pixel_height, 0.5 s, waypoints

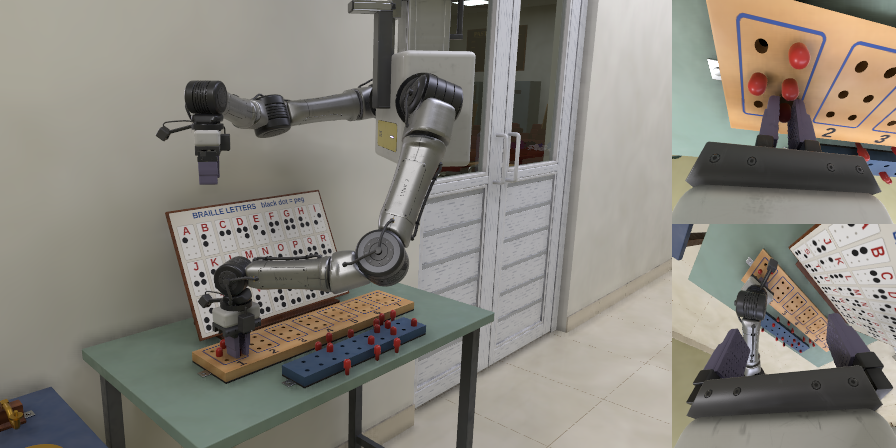R -284 184 1293, 0 100 0, -15 0 99, 94. L -218 564 1203, 0 100 0, 72 0 69, 14. Base. Camera 581, 0 22 98, 100 -1 0

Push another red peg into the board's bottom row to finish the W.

R209175396 L237349015500500500515 B500500500
